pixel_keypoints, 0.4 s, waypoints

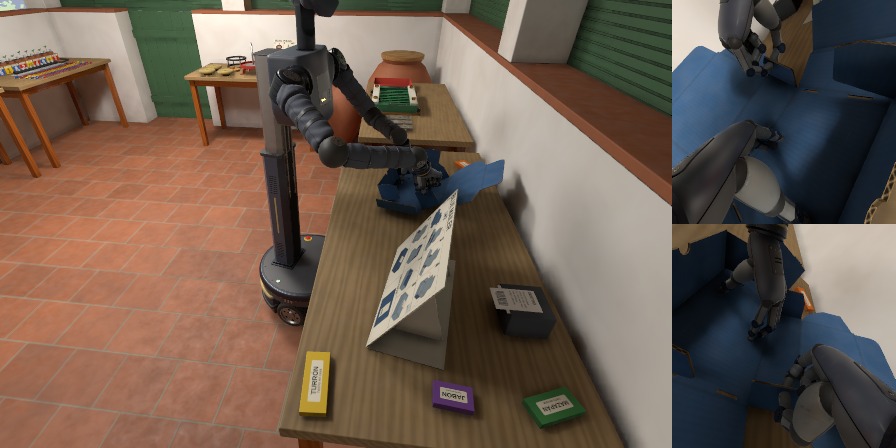R 355 -117 1406, 17 85 50, 57 -50 65, 0, tips 16 39 106, 19 53 108, 7 45 63, -10 43 56, -22 42 51. L 321 -163 1570, 2 83 56, -60 -44 67, 94, tips 13 9 124, 21 -103 125, 5 -98 124, -12 -104 122, -28 -103 103. Base. Camera 780, 0 -82 -57

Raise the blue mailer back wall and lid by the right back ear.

R571415526576459520578455520t503510494i502490494m500500501r500500500l501499500 L575409504561438507582454504t502500500i500501500m499495501r500500500l500500500 B500500500
